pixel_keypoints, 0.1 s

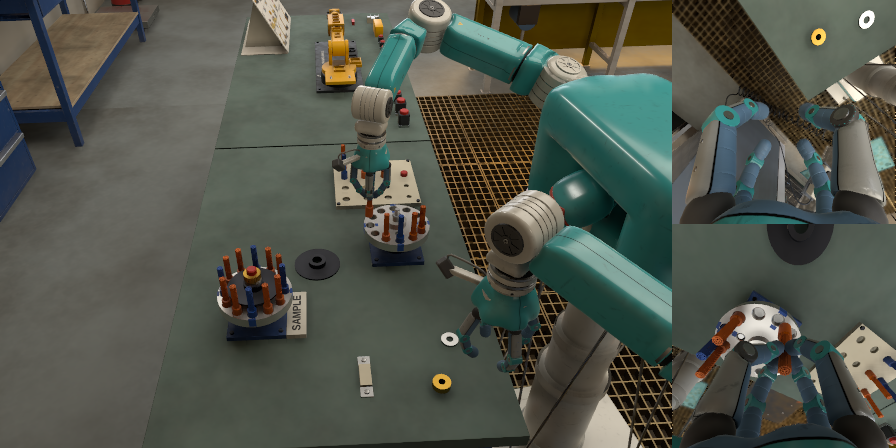R 76 -69 1265, 2 78 62, 14 -62 78, 6, tips 0 -9 123, 10 0 122, 0 10 123, -9 0 123. L 220 170 795, 1 78 62, -19 -61 77, 45, tips 0 29 123, 29 0 123, 0 -29 123, -29 0 123. Base. Camera 890, -2 -78 -62

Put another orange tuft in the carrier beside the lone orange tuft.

R539398480538472483538464479t500512493i484500490m500482489r518500488 L671589500647653502667710498t500501500i500500501m500500501r500500501 B500500500
